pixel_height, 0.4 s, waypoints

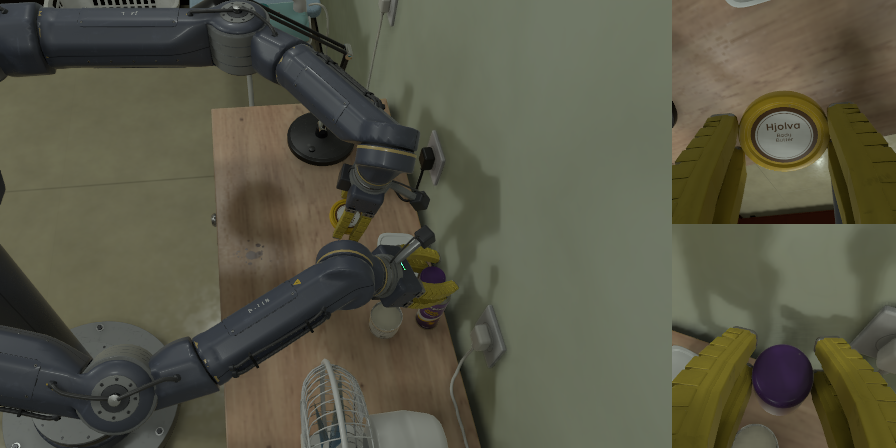R 241 891 480, 75 58 32, 39 0 -92, 42. L 84 878 595, -15 98 14, -17 12 -98, 62. Camera 1093, 6 84 55, 100 -7 0

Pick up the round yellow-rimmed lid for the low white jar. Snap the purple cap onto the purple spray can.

R451274186500501500487 L348215215500500500487
